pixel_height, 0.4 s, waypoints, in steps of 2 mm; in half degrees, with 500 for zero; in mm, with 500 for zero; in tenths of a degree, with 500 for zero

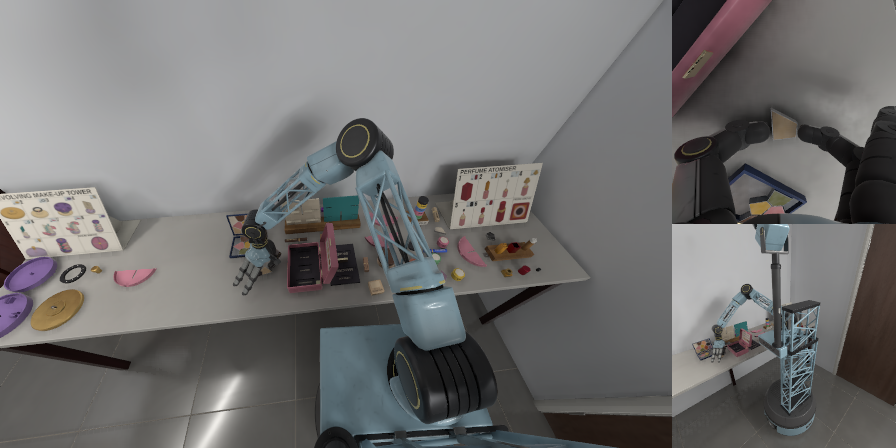R -309 889 461, -10 99 -14, -62 -17 -77, 34, tips 0 -30 158, 30 121 160, 0 27 160, -30 121 160. Base. Camera 1705, 0 78 63, 100 0 0

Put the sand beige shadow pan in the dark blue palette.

R264270403501500500502t500499499i500504496m500501501r500502498 B500500500
